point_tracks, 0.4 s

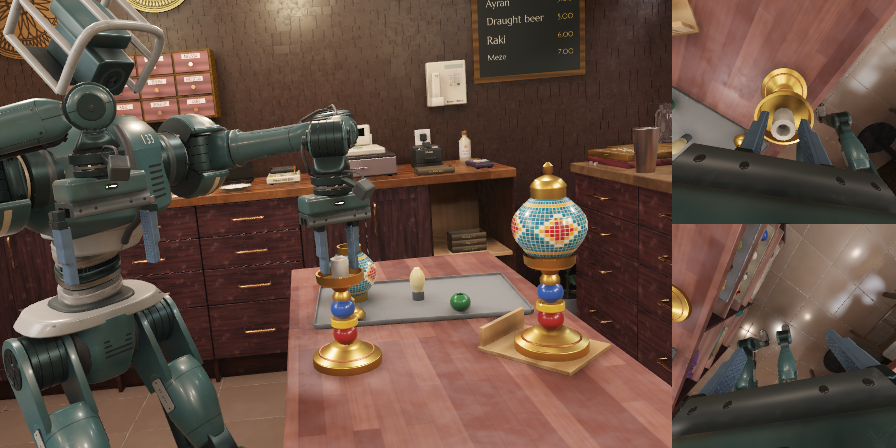R -300 54 831, 8 98 18, -64 19 -74, 110. L 5 67 1035, 8 98 19, -92 15 -37, 41. Base. Camera 430, -8 -98 -18
0: (99.2, 174.8, 0.809)
1: (154.3, 252.1, 0.879)
2: (66.6, 275.6, 0.783)
10: (332.1, 192.4, 1.012)
11: (321.3, 266.2, 1.024)
12: (354.8, 259.8, 1.046)
base: (0.000, 0.000, 0.000)

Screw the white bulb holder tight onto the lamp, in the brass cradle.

0: (99.6, 175.2, 0.810)
1: (154.5, 252.5, 0.880)
2: (66.9, 275.9, 0.783)
10: (332.2, 192.5, 1.012)
11: (333.5, 268.0, 1.006)
12: (342.7, 258.2, 1.064)
